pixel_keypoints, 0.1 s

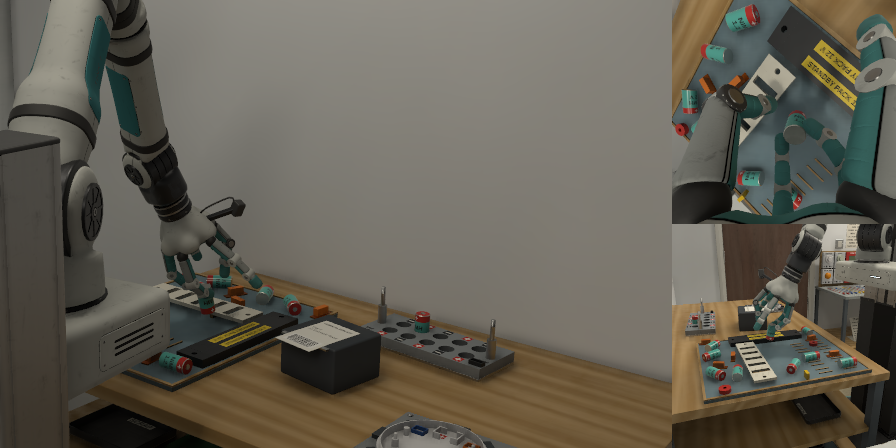R -217 99 1732, 34 79 51, -71 57 -42, 40, tips 0 -25 145, 97 -31 141, 19 23 146, -19 22 146, -96 -31 141. Base. Camera 644, 4 -97 -26

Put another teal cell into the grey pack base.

R352488498389559496369582500t500502499i498501501m495497498r505498498l501500501 B500500500
